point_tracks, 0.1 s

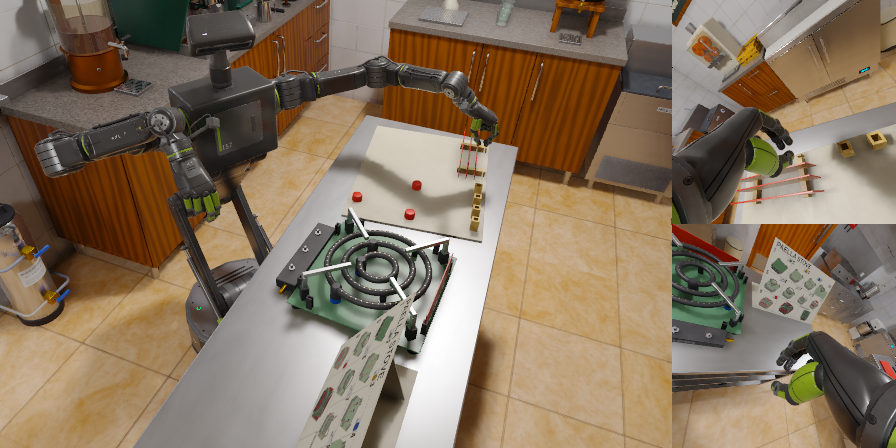R -305 -30 1215, -3 76 65, 62 52 -58, 24, tips 15 28 125, 23 66 125, 6 66 125, -10 40 66, -22 39 59. L 478 -268 1678, 5 77 63, -100 1 7, 7, tips 16 -38 123, 23 -59 125, 6 -60 124, -10 -40 65, -22 -39 58. Base. Camera 1948, 3 -76 -65
0: (198.7, 168.5, 1.136)
1: (201.7, 205.7, 1.227)
2: (210.5, 215.1, 1.202)
3: (0.015, 0.028, 0.125)
4: (0.023, 0.066, 0.125)
5: (0.006, 0.066, 0.125)
6: (-0.010, 0.040, 0.066)
7: (-0.022, 0.039, 0.059)
10: (486.1, 107.6, 1.602)
11: (477.0, 141.2, 1.679)
12: (485.3, 141.0, 1.677)
13: (0.016, -0.038, 0.123)
14: (0.023, -0.059, 0.125)
15: (0.006, -0.060, 0.124)
16: (-0.010, -0.040, 0.065)
17: (-0.022, -0.039, 0.058)
base: (0.000, 0.000, 0.000)

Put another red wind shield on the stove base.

0: (198.9, 168.6, 1.136)
1: (201.7, 205.9, 1.227)
2: (210.6, 215.3, 1.202)
3: (0.014, 0.027, 0.125)
7: (-0.021, 0.039, 0.059)
10: (486.1, 100.4, 1.651)
11: (477.6, 133.3, 1.728)
12: (485.0, 133.5, 1.725)
13: (0.015, -0.033, 0.124)
14: (0.024, -0.061, 0.125)
15: (0.006, -0.062, 0.125)
16: (-0.010, -0.040, 0.066)
17: (-0.022, -0.039, 0.059)
